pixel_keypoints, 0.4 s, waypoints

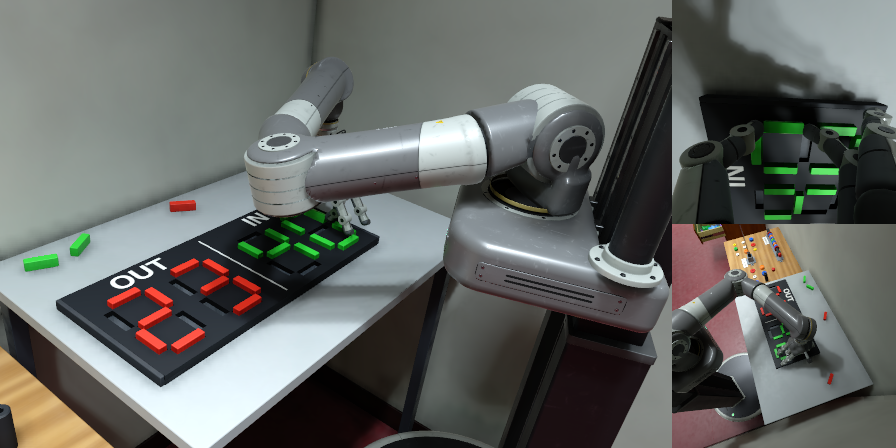R -42 -36 1302, -9 88 47, 81 34 -48, 51, tips 0 -39 176, 30 107 171, 0 35 178, -30 106 171. Camera 1439, 11 -87 -48

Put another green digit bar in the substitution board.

R485385492472456490492468495t500511498i500500499m500484496r500495503
